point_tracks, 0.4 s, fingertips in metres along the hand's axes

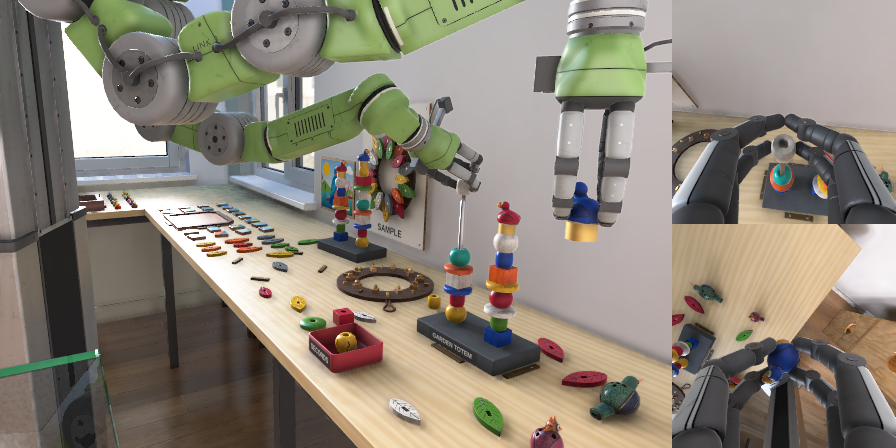R 230 -16 465, -1 98 22, -42 20 -89, 17, tips 19 -15 144, 18 18 145, -18 12 144, -18 -17 145. L 244 -89 933, 71 39 59, 57 19 -80, 0, tips 18 7 144, 18 -7 143, -18 -20 147, -18 19 147. Base. Camera 1191, 1 -98 -22
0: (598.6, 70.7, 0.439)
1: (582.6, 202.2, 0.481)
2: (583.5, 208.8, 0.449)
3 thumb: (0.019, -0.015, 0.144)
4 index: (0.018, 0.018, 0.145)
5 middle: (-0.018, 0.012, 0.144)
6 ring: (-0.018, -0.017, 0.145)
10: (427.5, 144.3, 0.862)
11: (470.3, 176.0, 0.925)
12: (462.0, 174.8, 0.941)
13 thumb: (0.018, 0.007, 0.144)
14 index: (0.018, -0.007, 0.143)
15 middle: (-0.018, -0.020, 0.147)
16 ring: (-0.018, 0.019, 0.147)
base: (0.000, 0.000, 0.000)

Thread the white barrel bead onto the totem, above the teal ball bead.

0: (598.2, 70.1, 0.439)
1: (582.3, 203.0, 0.474)
2: (582.8, 206.9, 0.455)
3 thumb: (0.019, -0.009, 0.142)
4 index: (0.018, 0.002, 0.139)
5 middle: (-0.018, 0.005, 0.141)
6 ring: (-0.018, -0.002, 0.139)
10: (426.9, 148.4, 0.864)
11: (469.8, 179.7, 0.926)
12: (461.5, 178.5, 0.942)
13 thumb: (0.018, 0.006, 0.143)
14 index: (0.018, -0.006, 0.142)
15 middle: (-0.018, -0.004, 0.141)
16 ring: (-0.018, 0.004, 0.141)
